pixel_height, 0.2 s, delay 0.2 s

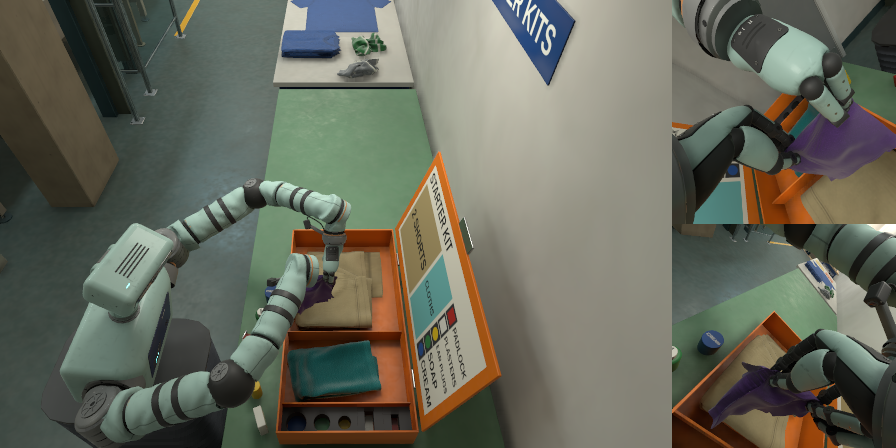R -90 986 681, 0 100 0, 2 0 100, 0, tips 12 32 105, 18 44 106, 4 42 106. L -15 986 679, 0 100 -1, 2 1 100, 0, tips 13 -29 105, 21 -39 104, 7 -40 106. Base. Camera 1238, 0 74 67, 100 0 0

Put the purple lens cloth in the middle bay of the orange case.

R302279245506500500500t502520492i499489495m500493496 L329280245505500500500t501481493i495508496m498507496 B500500500
